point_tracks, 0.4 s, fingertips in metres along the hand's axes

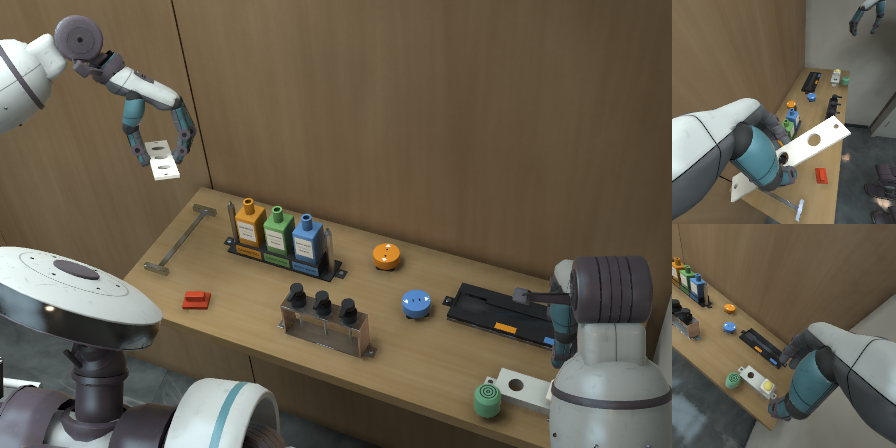R 326 157 1280, -1 73 69, 22 -67 71, 68, tips 21 14 154, 34 102 155, 9 102 155. L -324 -130 1645, 6 93 35, -97 14 -21, 37, tips 22 -28 153, 33 -86 155, 9 -85 154. Camera 1301, -7 -73 -68
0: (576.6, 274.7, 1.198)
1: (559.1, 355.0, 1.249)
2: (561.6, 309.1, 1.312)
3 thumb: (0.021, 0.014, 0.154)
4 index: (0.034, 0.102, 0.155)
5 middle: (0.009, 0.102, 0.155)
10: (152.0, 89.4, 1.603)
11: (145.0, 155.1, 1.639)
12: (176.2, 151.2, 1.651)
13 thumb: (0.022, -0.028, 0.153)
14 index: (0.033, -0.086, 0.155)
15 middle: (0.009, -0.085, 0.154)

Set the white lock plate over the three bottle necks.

0: (551.2, 238.2, 1.232)
1: (512.9, 313.2, 1.282)
2: (521.0, 273.4, 1.346)
3 thumb: (0.022, 0.013, 0.154)
5 middle: (0.009, 0.101, 0.154)
10: (162.0, 85.8, 1.613)
11: (164.1, 152.9, 1.623)
12: (186.7, 148.5, 1.638)
13 thumb: (0.024, -0.049, 0.148)
14 index: (0.033, -0.074, 0.151)
15 middle: (0.009, -0.075, 0.151)
